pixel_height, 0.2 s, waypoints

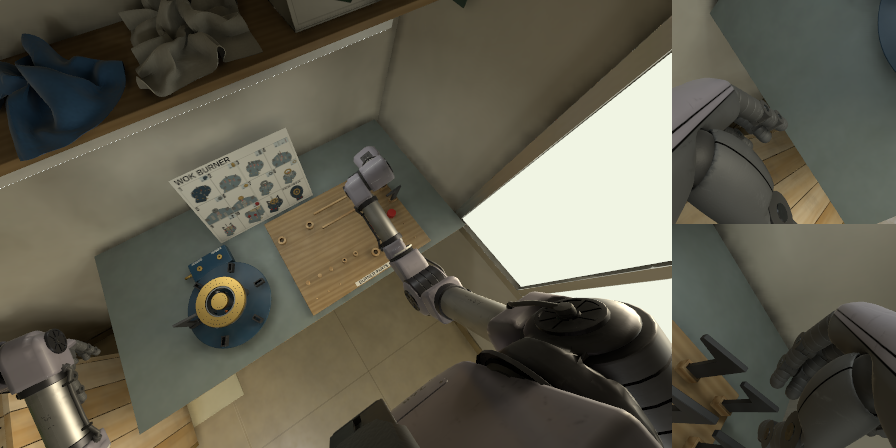R 118 728 483, 39 89 24, -53 1 85, 27, tips 15 26 124, 22 68 125, 5 68 125, -11 40 66, -27 38 59. L -577 651 -118, 10 81 -57, 56 -52 -65, 96, tips 15 12 123, 26 -105 124, 5 -106 125, -16 -106 122, -40 -102 103. Base. Camera 943, 0 93 36, 100 0 0

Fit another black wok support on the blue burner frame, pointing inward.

R368176173501500500499t500500500i500500500r500500500l500500500 L085373292
